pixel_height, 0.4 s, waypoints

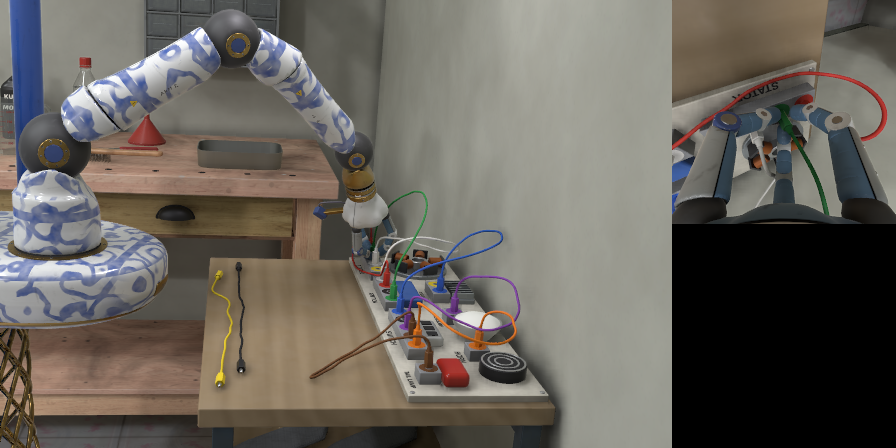R 107 514 1636, 22 90 38, 48 -44 76, 15, tips 0 -13 144, 14 8 146, -14 9 146. Base. Camera 562, 2 27 96, 100 -6 0

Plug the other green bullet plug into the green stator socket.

R370246057500500500520t500480505i507504501m493504501 B500500500
